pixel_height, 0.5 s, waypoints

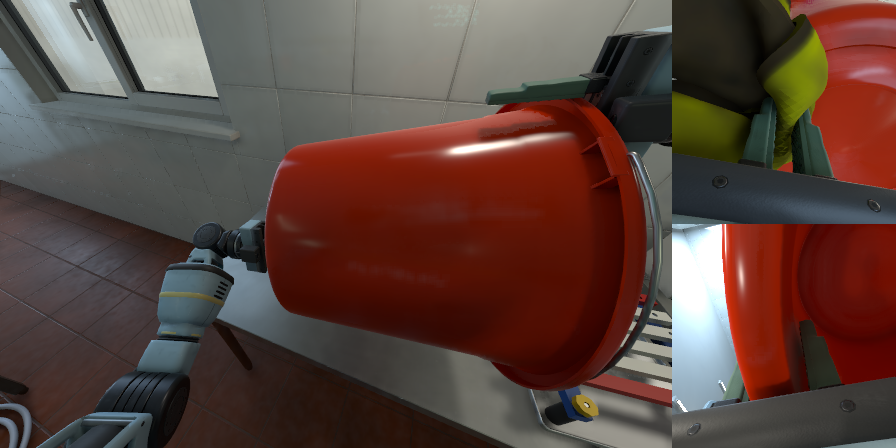R 173 67 261, -93 16 34, 16 99 -3, 27. L -84 364 341, 98 -5 -20, 1 -96 27, 14. Base. Head 0 40. Camera 614, 0 64 77, 100 0 0

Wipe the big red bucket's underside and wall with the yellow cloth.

R494113551500498507473 L303207317501499500494 B500500500
